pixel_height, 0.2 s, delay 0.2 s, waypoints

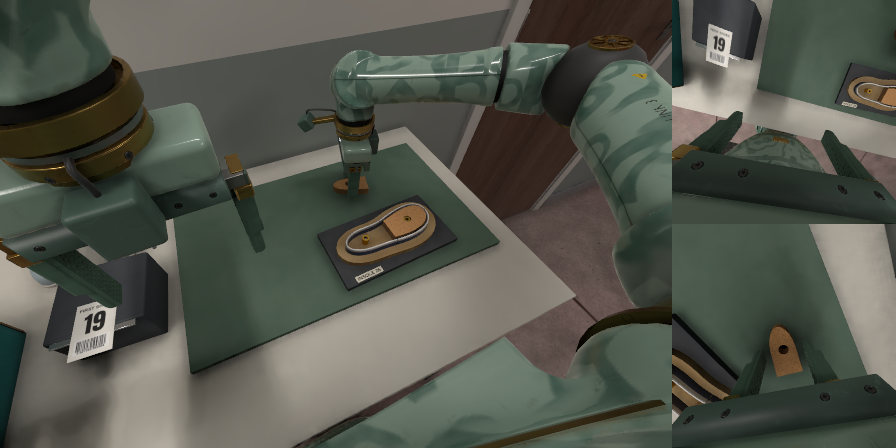R 31 421 444, -1 100 0, -11 0 99, 52. L -128 212 125, 0 100 0, 90 0 44, 110. Camera 454, 0 79 62, 100 0 0

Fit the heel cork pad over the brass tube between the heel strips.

R350180033500499500474 L185261242
